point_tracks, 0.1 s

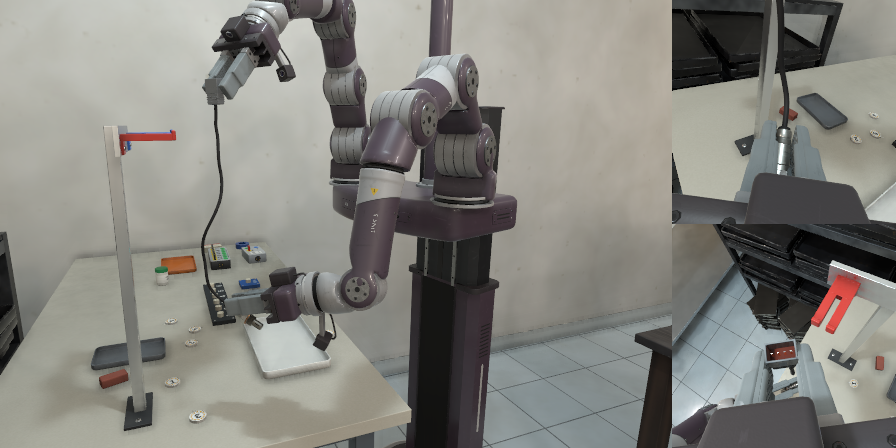R -179 -211 696, -34 83 -44, -86 -9 49, 24. L -167 135 756, -94 17 31, 27 -19 94, 15. Base. Camera 513, 0 -98 -22
0: (251.9, 37.1, 0.749)
1: (230.0, 86.5, 0.685)
2: (209.2, 88.1, 0.707)
10: (301.0, 294.5, 0.719)
11: (240.8, 299.3, 0.772)
12: (230.9, 306.7, 0.740)
base: (0.000, 0.000, 0.000)

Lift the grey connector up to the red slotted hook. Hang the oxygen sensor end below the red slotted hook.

0: (251.6, 37.1, 0.750)
1: (227.3, 86.1, 0.688)
2: (210.8, 87.1, 0.705)
10: (300.9, 295.4, 0.720)
11: (238.2, 301.1, 0.765)
12: (232.6, 305.5, 0.746)
